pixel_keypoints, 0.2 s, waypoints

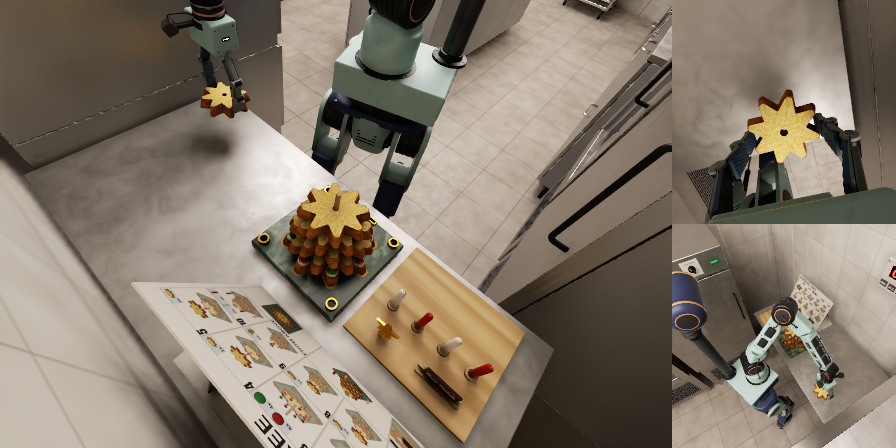R -278 -323 786, -12 56 82, -72 -62 32, 97. Base. Camera 608, 11 -55 -82

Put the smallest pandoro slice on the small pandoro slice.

R387233443411327451383294450 B500500500
